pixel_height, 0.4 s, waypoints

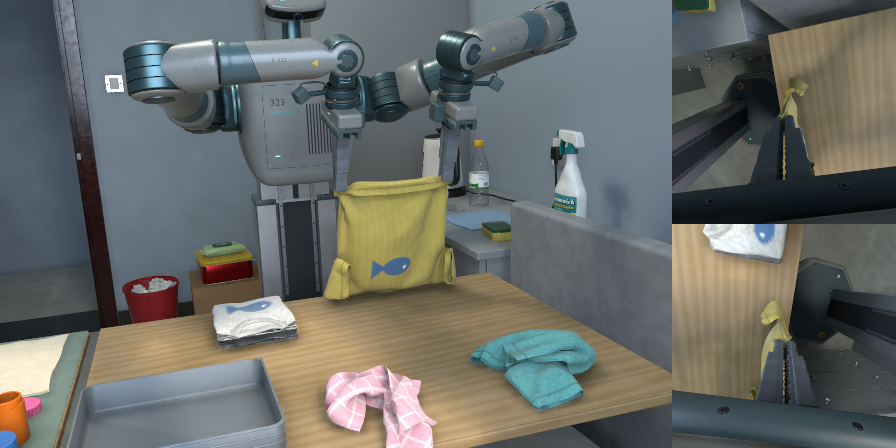R -3 210 1258, -6 97 25, -26 -25 93, 4. L 223 211 1319, -7 97 25, 26 26 -93, 4. Base. Camera 478, -1 23 97, 100 5 0

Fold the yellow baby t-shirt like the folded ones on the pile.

R347208225496501500502 L456196225495500499502 B500500500
